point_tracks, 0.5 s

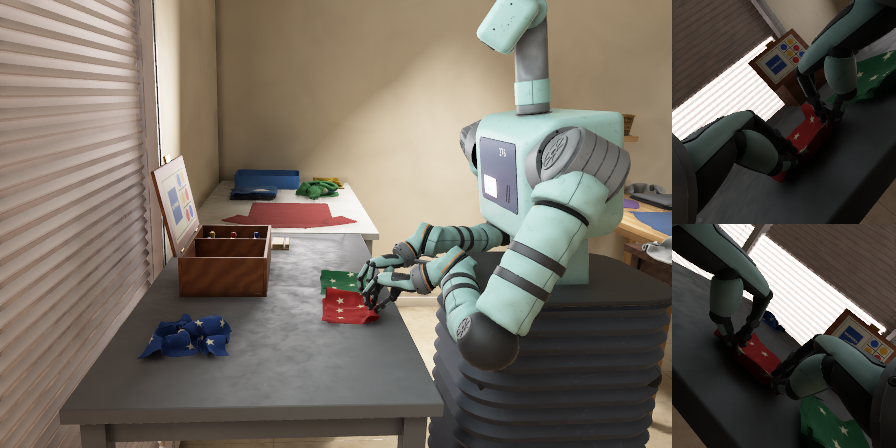R 77 162 1245, -40 91 -6, -85 -40 -36, 0, tips 12 32 104, 17 43 106, 3 46 104. L 84 180 1173, -44 80 41, 88 48 0, 0, tips 12 -30 105, 19 -40 105, 4 -44 103. Base. Camera 478, 3 -97 -24
0: (388.2, 245.4, 1.252)
1: (371.3, 293.8, 1.249)
2: (364.3, 290.8, 1.242)
3: (0.012, 0.032, 0.104)
4: (0.017, 0.043, 0.106)
5: (0.003, 0.046, 0.104)
10: (399.6, 262.7, 1.124)
11: (377.0, 306.7, 1.173)
12: (369.0, 302.3, 1.173)
13: (0.012, -0.030, 0.105)
14: (0.019, -0.040, 0.105)
15: (0.004, -0.044, 0.103)
base: (0.000, 0.000, 0.000)

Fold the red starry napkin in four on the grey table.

0: (385.4, 242.8, 1.250)
1: (381.0, 294.4, 1.255)
2: (362.9, 290.0, 1.239)
3: (0.013, 0.019, 0.105)
4: (0.017, 0.061, 0.105)
5: (0.003, 0.060, 0.106)
10: (396.7, 260.3, 1.122)
11: (387.5, 308.6, 1.173)
12: (367.1, 300.8, 1.175)
13: (0.013, -0.018, 0.105)
14: (0.017, -0.061, 0.105)
15: (0.004, -0.059, 0.105)
